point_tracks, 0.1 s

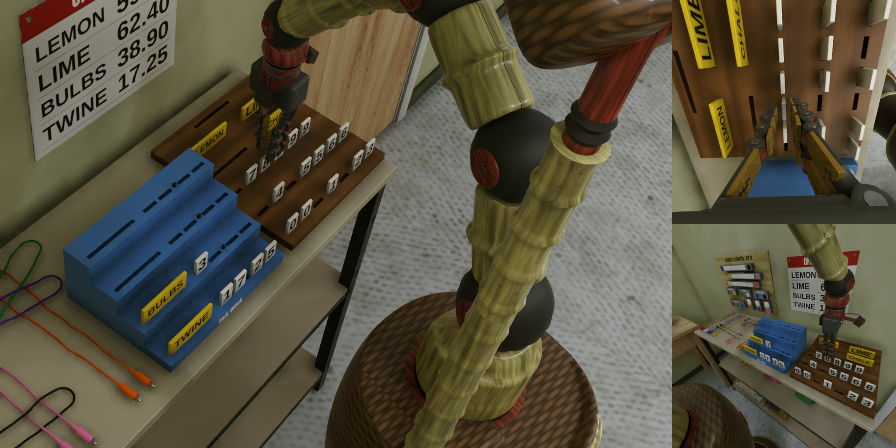R -121 -146 1701, -17 63 76, 81 53 -26, 18. Camera 1302, 17 -63 -76
0: (276.0, 94.0, 1.610)
1: (259.8, 137.1, 1.706)
2: (276.4, 147.7, 1.696)

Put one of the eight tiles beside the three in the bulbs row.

0: (275.3, 95.2, 1.612)
1: (259.3, 138.2, 1.709)
2: (275.8, 148.8, 1.699)
